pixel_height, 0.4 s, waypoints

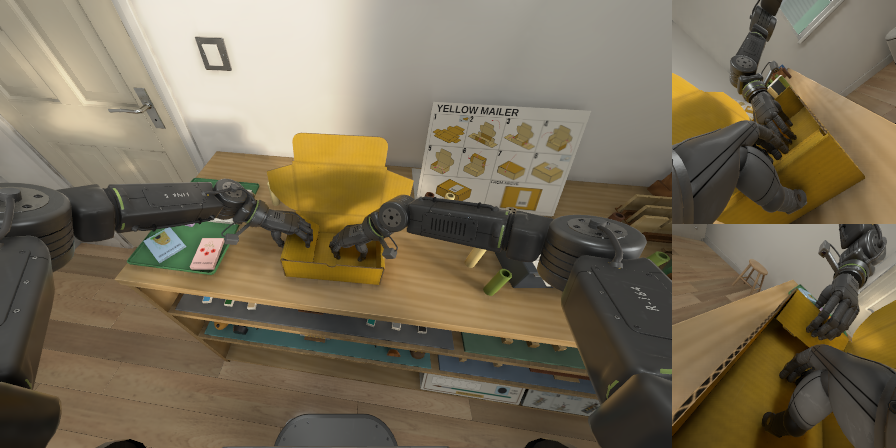R 35 567 381, -1 100 0, -98 -1 19, 47, tips 13 10 104, 17 68 105, 4 72 104, -10 74 102, -23 75 91. L -102 528 392, 24 97 0, -97 24 -1, 48, tips 12 -9 104, 18 -69 105, 4 -70 106, -11 -69 102, -23 -71 92. Base. Head 0 49. Camera 581, 0 75 66, 100 0 0

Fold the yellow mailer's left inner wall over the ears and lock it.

R349258004499500499506t499496500i500504501m500501500r500500500l500501500 L295245046500500508497t501498500i500499500m499501500r500500500 B500500500 E500499
